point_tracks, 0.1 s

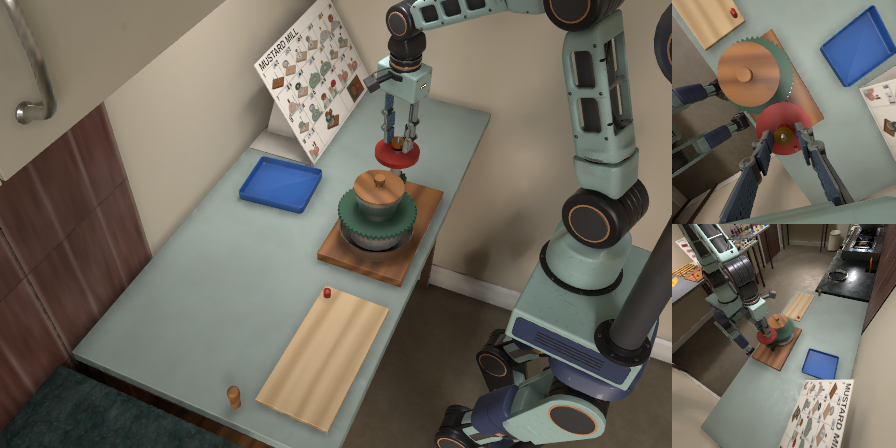R 136 -188 1366, 0 70 72, -75 -48 46, 39. Base. Camera 1070, 0 -70 -72
0: (401.8, 89.9, 1.280)
1: (408.4, 142.4, 1.352)
2: (386.9, 131.2, 1.380)
base: (0.000, 0.000, 0.000)

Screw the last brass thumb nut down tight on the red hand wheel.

0: (402.2, 89.7, 1.280)
1: (410.2, 140.7, 1.356)
2: (385.5, 132.5, 1.376)
